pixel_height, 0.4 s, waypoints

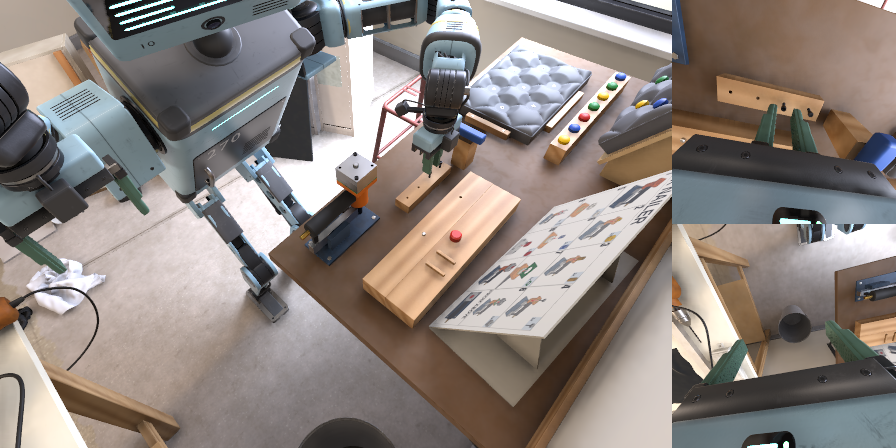R -343 405 289, 0 100 0, 70 0 72, 110. L 165 699 649, -1 100 0, 69 1 72, 21. Base. Camera 768, -7 82 57, 100 8 0

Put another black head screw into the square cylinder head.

L429169051500500500500 B500500500
